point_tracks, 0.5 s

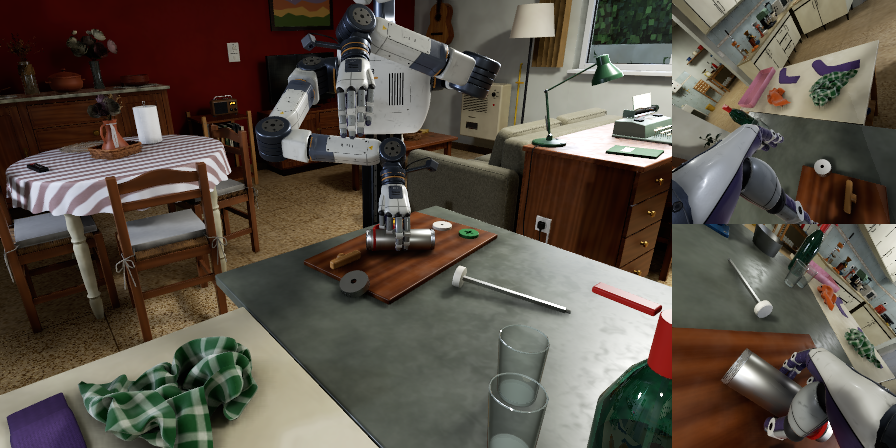R 163 38 1156, 2 93 37, -2 37 -93, 63, tips 15 8 124, 24 86 126, 6 86 125, -10 40 66, -21 39 60. L 26 -205 957, 4 93 37, 8 -38 92, 96, tips 15 12 123, 21 -106 124, 4 -106 125, -13 -107 122, -28 -104 102. Base. Camera 519, -4 -93 -37
0: (400.6, 193.1, 1.111)
1: (397.4, 231.6, 1.195)
2: (401.0, 244.8, 1.117)
3: (0.015, 0.008, 0.124)
4: (0.024, 0.086, 0.126)
5: (0.006, 0.086, 0.125)
6: (-0.010, 0.040, 0.066)
7: (-0.021, 0.039, 0.060)
10: (345.6, 65.6, 0.912)
11: (348.8, 121.1, 1.010)
12: (345.7, 130.9, 0.903)
13: (0.015, 0.012, 0.123)
14: (0.021, -0.106, 0.124)
15: (0.004, -0.106, 0.125)
16: (-0.013, -0.107, 0.122)
17: (-0.028, -0.104, 0.102)
base: (0.000, 0.000, 0.000)

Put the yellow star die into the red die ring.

0: (400.6, 193.3, 1.112)
1: (397.6, 232.5, 1.191)
2: (400.8, 244.1, 1.122)
3: (0.015, 0.013, 0.124)
4: (0.024, 0.082, 0.126)
5: (0.006, 0.081, 0.125)
10: (345.5, 65.7, 0.912)
11: (348.8, 121.1, 1.010)
12: (345.6, 131.0, 0.903)
